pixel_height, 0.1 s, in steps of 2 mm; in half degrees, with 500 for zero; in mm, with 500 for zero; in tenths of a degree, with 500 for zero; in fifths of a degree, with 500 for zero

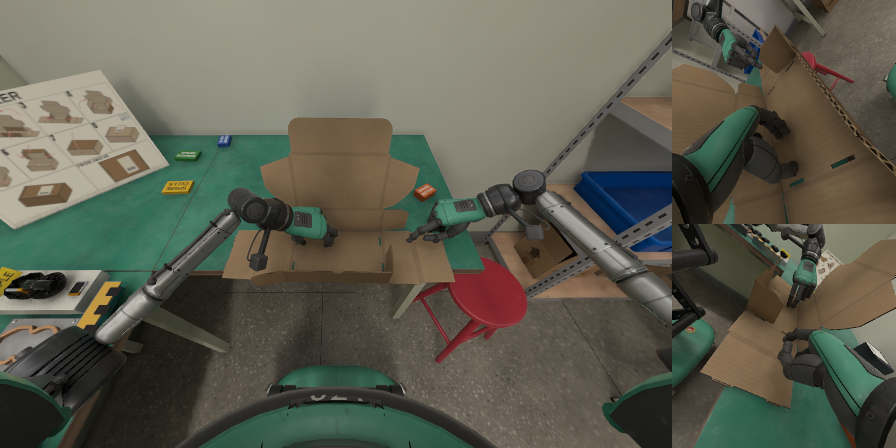R 247 479 324, -21 98 -3, -98 -20 9, 0, tips 33 78 94, 29 109 121, 5 40 64, -10 37 59, -22 37 54. L -55 488 324, 0 96 28, -100 2 -5, 44, tips 15 -17 124, 24 -77 125, 6 -76 125, -10 -40 66, -22 -39 60. Base. Head 0 46. Camera 1308, 0 79 62, 100 0 0

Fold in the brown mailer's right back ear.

R437221426496497494500t500500500i500500500m500500500r500500500l500500500 L314243403499500503507t500500500i503487501m500500500r500500500l500500500 B500500500
